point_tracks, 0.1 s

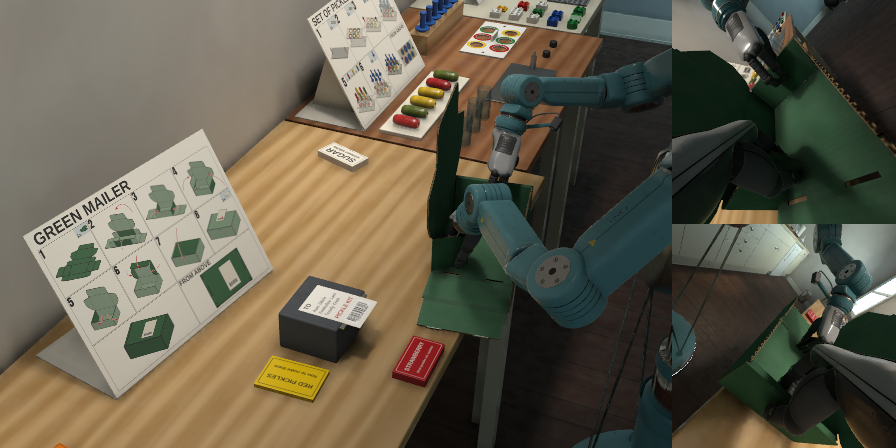R 330 -56 1904, -11 77 63, -38 55 -75, 17, tips 18 26 123, 20 56 127, 4 59 122. L 232 67 1780, -18 82 54, 8 56 -83, 0, tips 19 -38 124, 20 -51 124, 5 -48 123. Base. Camera 1912, 0 -83 -55
0: (507.8, 148.0, 1.829)
1: (496.9, 191.3, 1.918)
2: (492.5, 200.7, 1.890)
3: (0.018, 0.026, 0.123)
4: (0.020, 0.056, 0.127)
5: (0.004, 0.059, 0.122)
10: (471.6, 206.0, 1.715)
11: (456.5, 260.9, 1.771)
12: (454.6, 254.8, 1.788)
13: (0.019, -0.038, 0.124)
14: (0.020, -0.051, 0.124)
15: (0.005, -0.048, 0.123)
base: (0.000, 0.000, 0.000)

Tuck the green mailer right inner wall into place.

0: (507.8, 148.0, 1.829)
1: (496.0, 193.1, 1.912)
2: (493.4, 198.8, 1.896)
3: (0.018, 0.046, 0.117)
4: (0.019, 0.030, 0.115)
10: (470.6, 209.4, 1.716)
11: (455.7, 264.3, 1.772)
12: (453.7, 258.2, 1.789)
13: (0.023, -0.062, 0.113)
14: (0.020, -0.031, 0.112)
15: (0.005, -0.043, 0.120)
